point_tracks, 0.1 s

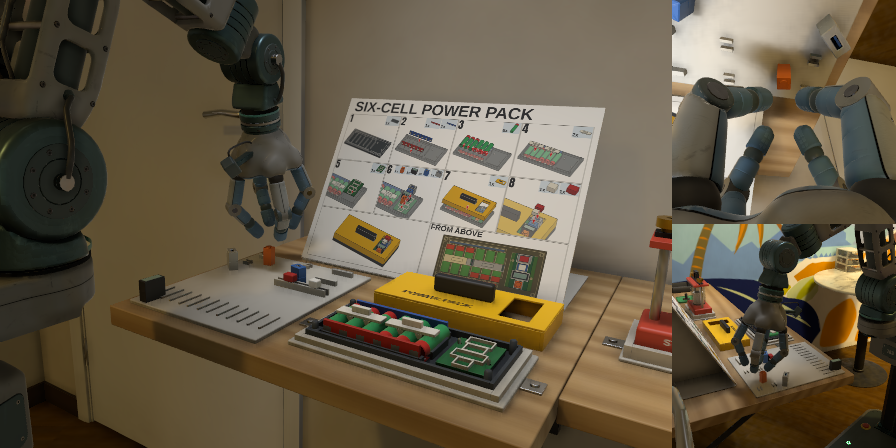R -99 -1 938, 7 89 45, -39 -39 83, 36, tips 0 -28 158, 28 0 157, 0 28 158, -28 0 157. Base. Camera 1095, 2 -97 -24
0: (264.0, 152.1, 0.884)
1: (278.8, 229.5, 0.914)
2: (268.2, 215.9, 0.961)
3: (0.000, -0.028, 0.158)
4: (0.028, 0.000, 0.157)
5: (0.000, 0.028, 0.158)
6: (-0.028, 0.000, 0.157)
base: (0.000, 0.000, 0.000)

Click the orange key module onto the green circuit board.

0: (264.1, 154.8, 0.885)
1: (279.0, 232.0, 0.915)
2: (268.3, 218.3, 0.962)
